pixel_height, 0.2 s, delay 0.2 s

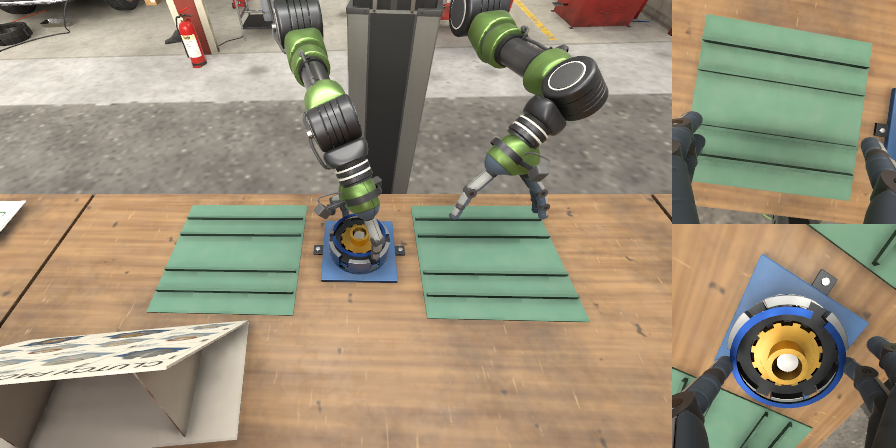R 24 521 387, 0 100 -1, -55 1 84, 115, tips 0 -59 146, 12 83 139, -12 63 146. L 299 483 402, 0 94 -34, -100 -1 -2, 126, tips 0 84 140, 12 -83 141, -12 -83 141. Base. Camera 588, -3 78 62, 100 4 0

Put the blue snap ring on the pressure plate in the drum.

R357234065500500500485t500508501i500500500m500487502 L496212105500500500500t500500500i500500499m500499500 B500500500
